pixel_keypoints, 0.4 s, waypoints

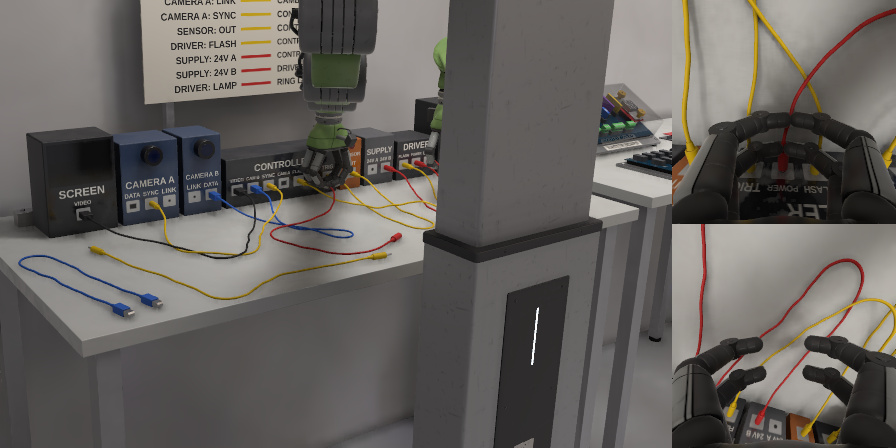R 252 -126 1988, -3 95 30, -48 25 -84, 40, tips 18 -28 131, 18 28 130, -18 28 131, -18 -28 131. L -20 -84 1972, -3 95 31, -80 17 -58, 0, tips 19 13 132, 18 -1 131, -18 -8 132, -18 8 132. Base. Camera 551, 2 -95 -30

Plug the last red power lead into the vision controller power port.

R611339501613412502603421499t500500500i500500500m500500500r500500500 L490364501485442502492440502t500488492i500515489m500518488r500482488
